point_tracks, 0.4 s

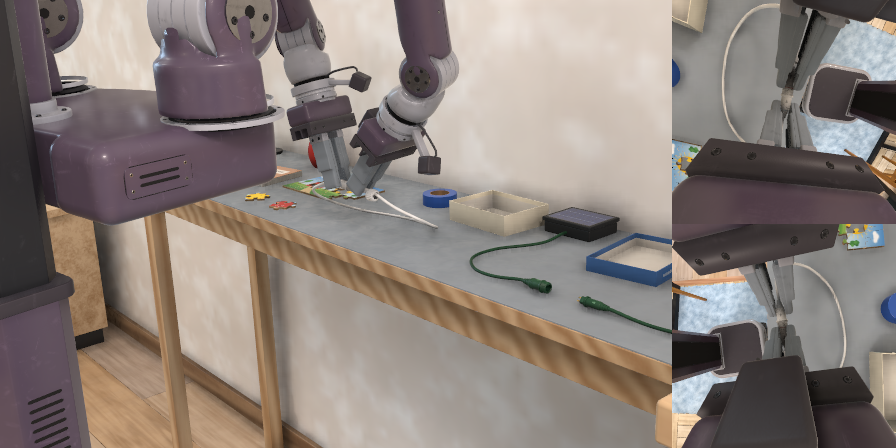R 38 -61 1325, -39 64 66, 71 -25 66, 9. L 2 -69 1360, 25 96 7, -71 24 -66, 12. Base. Camera 413, -6 -96 -29
0: (394.7, 125.2, 1.245)
1: (353.4, 184.4, 1.315)
2: (366.9, 180.1, 1.334)
10: (316.5, 102.4, 1.352)
11: (328.9, 180.4, 1.350)
12: (343.8, 176.1, 1.371)
base: (0.000, 0.000, 0.000)

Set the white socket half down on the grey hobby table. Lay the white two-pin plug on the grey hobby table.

0: (404.7, 125.6, 1.231)
1: (365.2, 185.1, 1.304)
2: (374.5, 182.2, 1.317)
10: (314.9, 102.7, 1.354)
11: (329.5, 179.8, 1.356)
12: (338.7, 177.2, 1.369)
